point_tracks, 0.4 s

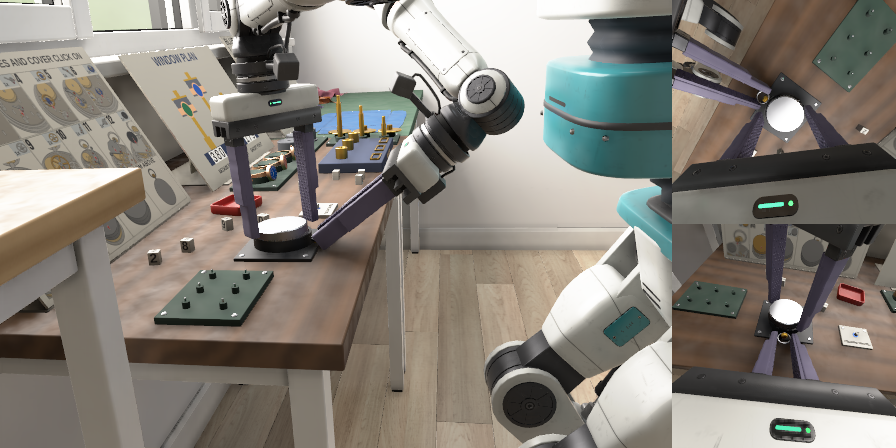R -11 11 790, -74 59 33, 16 -31 94, 24. L -71 -6 795, 10 95 30, -82 25 -52, 77. Base. Camera 272, -6 -95 -31
0: (398.2, 174.7, 0.751)
1: (323.6, 237.6, 0.770)
2: (329.6, 226.4, 0.811)
10: (268.1, 126.5, 0.760)
11: (247.0, 227.8, 0.770)
12: (311.7, 209.5, 0.821)
base: (0.000, 0.000, 0.000)

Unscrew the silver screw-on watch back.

0: (398.3, 174.5, 0.751)
1: (324.3, 235.9, 0.775)
2: (328.9, 227.5, 0.806)
10: (268.2, 126.6, 0.760)
11: (253.1, 226.1, 0.775)
12: (306.4, 211.0, 0.816)
